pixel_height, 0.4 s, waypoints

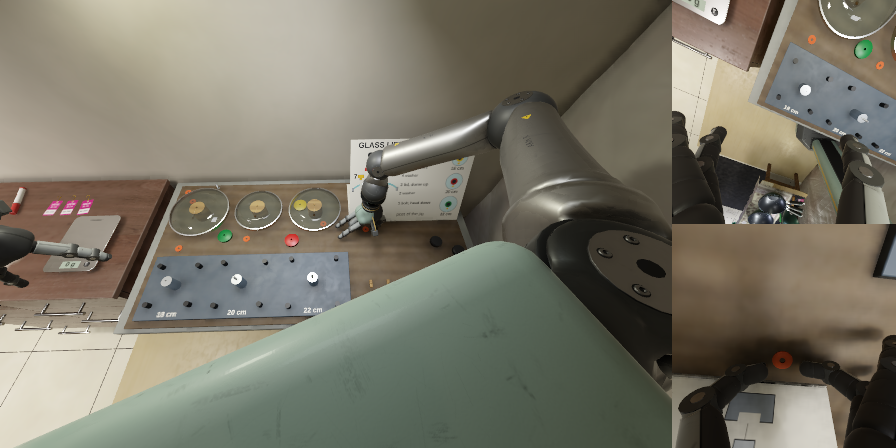R 112 735 418, 0 100 1, -98 0 -20, 32, tips 0 -26 129, 23 103 129, 0 24 130, -23 103 129. L -573 450 157, 0 100 0, 92 0 38, 126, tips 0 76 145, 23 -103 129, 0 -74 147, -23 -103 129. Base. Camera 756, 0 86 51, 100 0 0

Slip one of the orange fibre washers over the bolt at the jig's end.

R364229010500500501499t500500500i500500500m500499500r500500500 L060268306t500500500i500500500r500500500
